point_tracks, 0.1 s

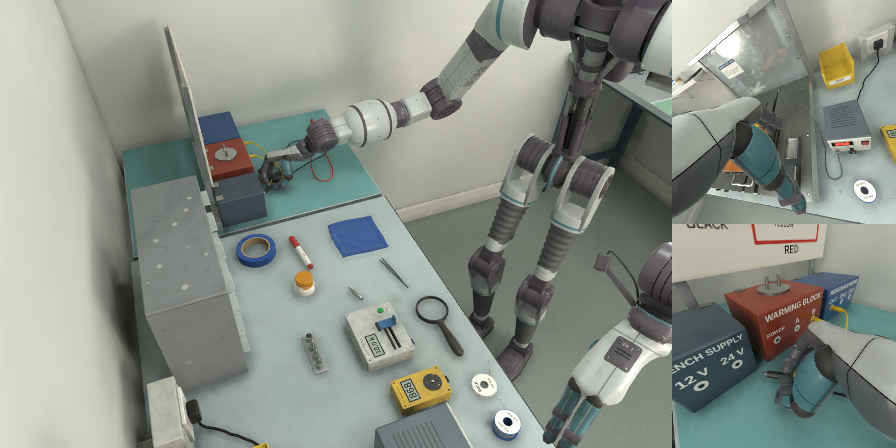R -217 -121 1714, -32 91 26, -80 -40 45, 0, tips 25 44 134, 27 68 137, 9 54 93. L 379 284 805, 2 72 69, 70 -50 51, 119, tips 21 13 152, 30 -130 154, 6 -130 154. Base. Camera 1088, -2 -73 -69
0: (280.4, 152.5, 1.683)
1: (272.2, 187.8, 1.709)
2: (267.7, 185.6, 1.718)
3: (0.025, 0.044, 0.134)
4: (0.027, 0.068, 0.137)
5: (0.009, 0.054, 0.093)
10: (603.5, 363.6, 0.722)
11: (597.3, 375.8, 0.840)
12: (555.9, 436.3, 0.770)
13: (0.021, 0.013, 0.152)
14: (0.030, -0.130, 0.154)
15: (0.006, -0.130, 0.154)
base: (0.000, 0.000, 0.000)

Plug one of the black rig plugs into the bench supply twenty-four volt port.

0: (280.3, 153.1, 1.685)
1: (272.1, 188.3, 1.711)
2: (267.7, 186.1, 1.720)
3: (0.025, 0.053, 0.129)
4: (0.029, 0.059, 0.131)
5: (0.009, 0.054, 0.089)
10: (602.9, 363.6, 0.722)
11: (596.8, 375.8, 0.840)
12: (555.4, 436.2, 0.770)
